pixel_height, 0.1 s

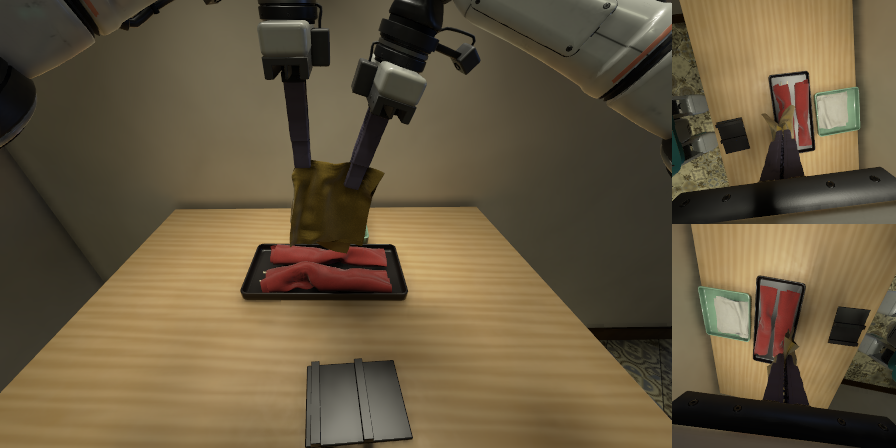R 27 175 384, -29 95 9, 1 9 -100, 3. L -51 140 383, 1 100 9, -1 -9 100, 2. Base. Head 0 34. Camera 453, 0 57 82, 100 0 0

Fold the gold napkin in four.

R352179279496499501503 L301158314496499501499 B500500500 E500501
